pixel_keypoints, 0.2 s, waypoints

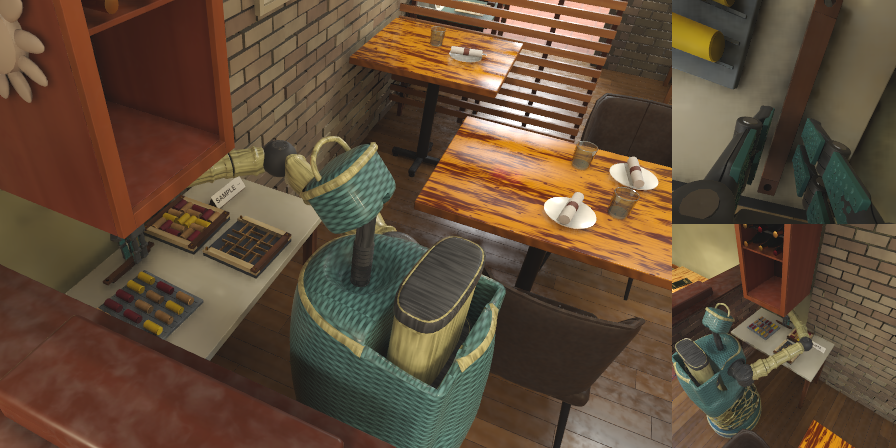R -622 88 1674, -5 77 64, -90 -31 30, 32. Base. Camera 1202, 5 -77 -64

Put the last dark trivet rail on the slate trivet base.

R292498501303544503296540499 B500500500
